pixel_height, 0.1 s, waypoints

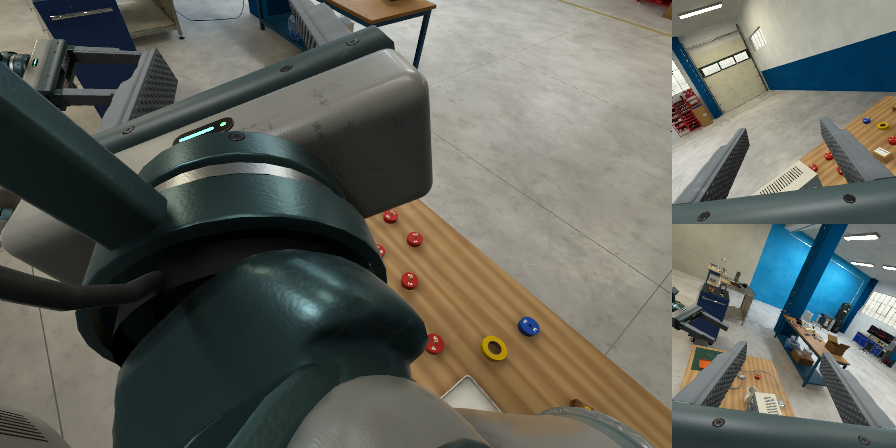R -66 93 226, -24 8 97, 92 -28 26, 92. L -366 312 602, 98 8 18, 15 26 -95, 90. Camera 878, 3 77 63, 100 -4 0

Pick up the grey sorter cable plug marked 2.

R290167682489496500501 L175115513500510506501
